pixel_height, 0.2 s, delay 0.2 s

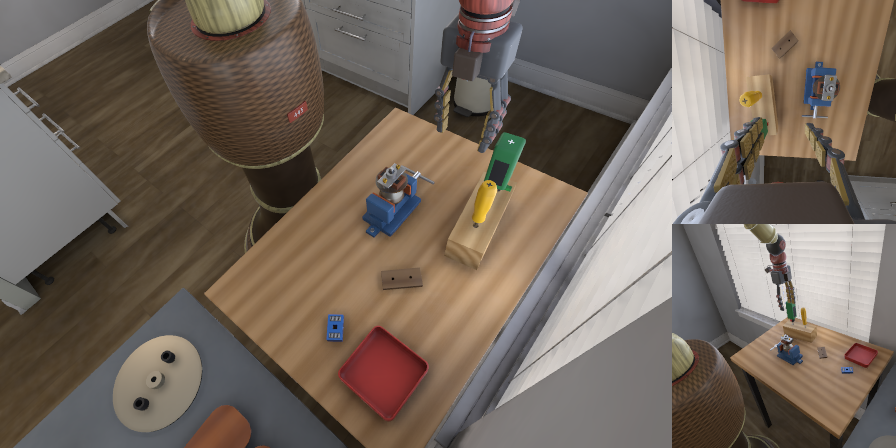R 159 482 491, 2 100 -2, -82 2 58, 68. Camera 737, -11 83 54, 99 13 0

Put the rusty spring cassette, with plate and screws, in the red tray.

R410146210501507502500
